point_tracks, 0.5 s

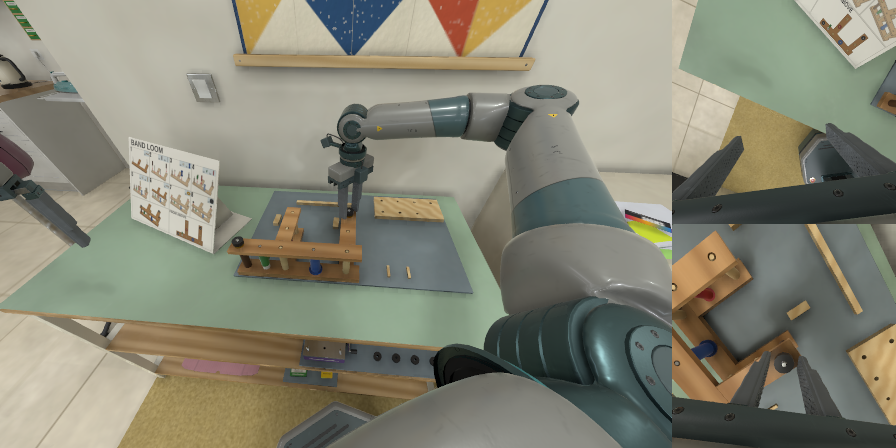R 41 -42 691, 0 72 69, 73 -47 50, 42. L -568 53 424, 0 73 69, 88 -32 34, 128. Base. Head -28 43. Camera 582, 0 -73 -69
0: (350.2, 175.6, 0.608)
1: (341.0, 214.0, 0.675)
2: (355.0, 205.2, 0.706)
10: (-38.1, 200.6, 0.341)
11: (84.0, 237.6, 0.449)
12: (-21.3, 266.3, 0.398)
base: (0.000, 0.000, 0.000)
head: (-0.488, 0.756)

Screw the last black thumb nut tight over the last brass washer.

0: (350.0, 175.7, 0.608)
1: (346.0, 211.2, 0.685)
2: (350.1, 208.0, 0.696)
10: (-38.2, 200.7, 0.341)
11: (83.9, 237.7, 0.449)
12: (-21.4, 266.4, 0.398)
